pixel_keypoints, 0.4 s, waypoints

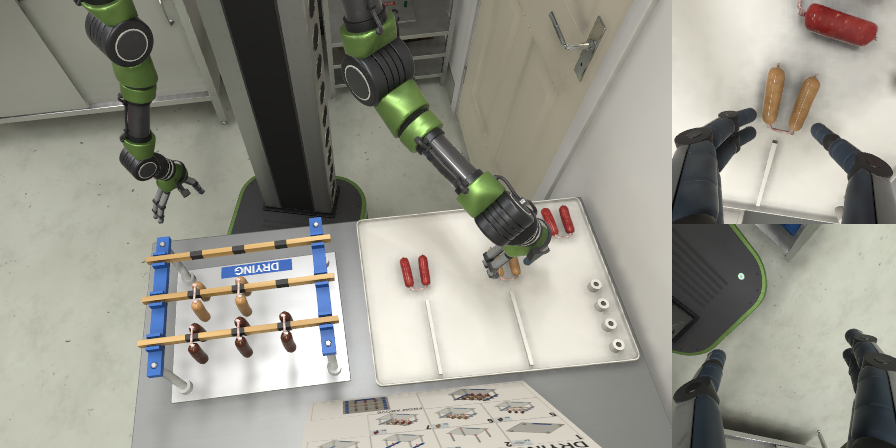R -457 -60 1491, -6 60 80, -70 55 -46, 126, tips 0 -75 146, 12 74 147, -12 74 147. L 369 85 1073, 6 50 87, 97 -24 7, 60, tips 0 39 145, 12 -38 147, -12 -38 147. Base. Camera 1820, -6 -50 -87

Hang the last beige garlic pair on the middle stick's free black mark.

Rt500500500i500500500m500500500 L685529519689560517652575517t500500500i500500500m500499500 B500500500
